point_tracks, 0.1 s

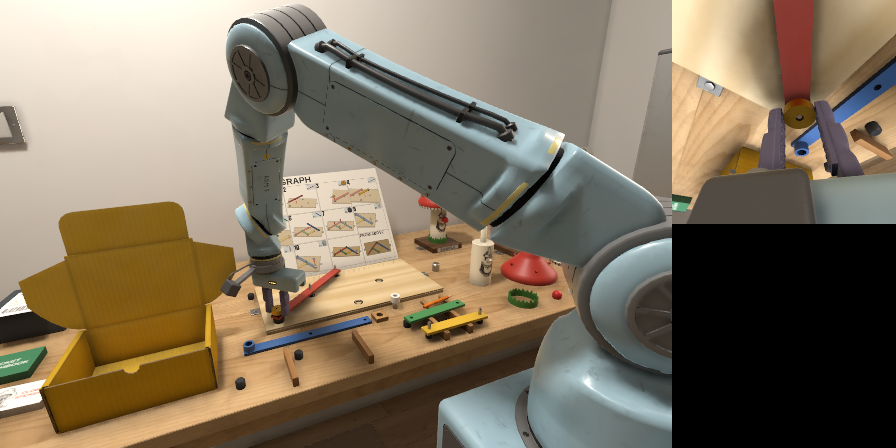R -135 174 692, 5 96 29, 92 7 -39, 27. Base. Camera 403, -5 -96 -29
0: (264.7, 252.5, 0.657)
1: (261.7, 303.6, 0.701)
2: (280.3, 307.3, 0.683)
base: (0.000, 0.000, 0.000)

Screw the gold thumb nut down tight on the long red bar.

0: (262.2, 253.7, 0.652)
1: (254.1, 308.5, 0.683)
2: (282.9, 305.6, 0.689)
